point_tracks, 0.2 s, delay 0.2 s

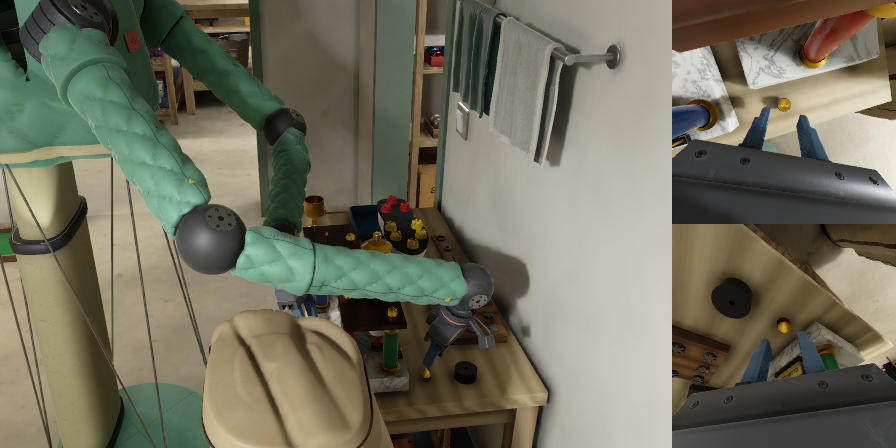R 205 276 1434, -24 76 60, -59 38 -71, 38. L -59 225 1534, 29 89 34, -36 44 -82, 38. Base. Camera 980, 0 -89 -46
0: (453.1, 316.1, 1.361)
1: (439.6, 347.9, 1.454)
2: (426.2, 362.1, 1.413)
10: (291.8, 277.2, 1.493)
11: (303.4, 331.0, 1.510)
12: (313.7, 316.5, 1.558)
base: (0.000, 0.000, 0.000)

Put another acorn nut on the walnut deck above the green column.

10: (297.1, 292.7, 1.507)
11: (308.8, 345.9, 1.523)
12: (318.9, 331.1, 1.571)
